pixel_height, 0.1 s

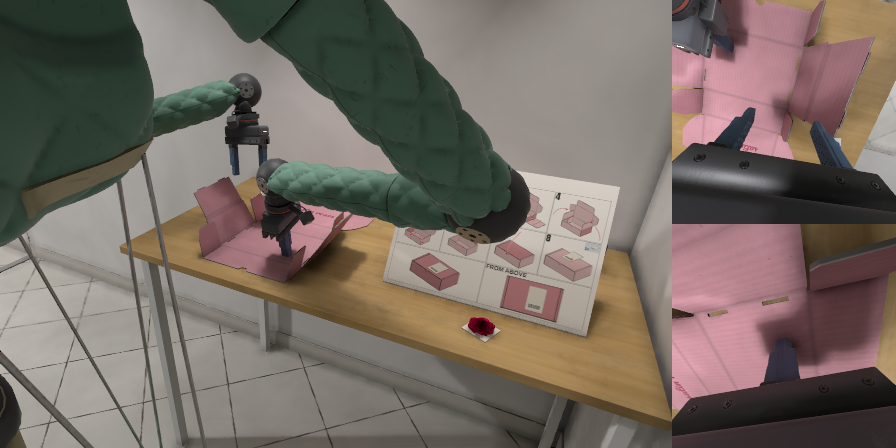R -108 548 956, 7 98 16, -42 17 -89, 0. L -223 400 1122, 4 98 -20, -90 12 41, 78. Base. Camera 562, 1 44 90, 100 -3 0

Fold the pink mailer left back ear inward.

R286254004500500500500 L256176134486501513486 B500500500
